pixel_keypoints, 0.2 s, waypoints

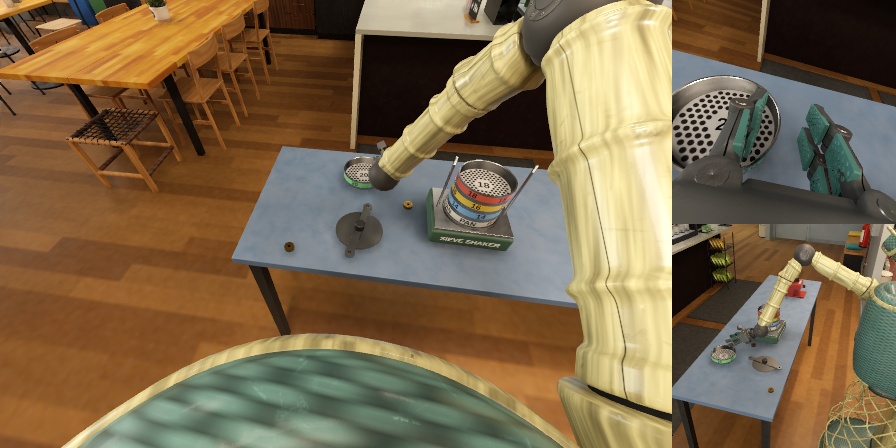R 171 -205 967, 17 -32 93, 98 17 -13, 46. Base. Camera 700, 0 -64 -77

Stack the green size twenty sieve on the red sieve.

R547421549541413542553416545 B500500500
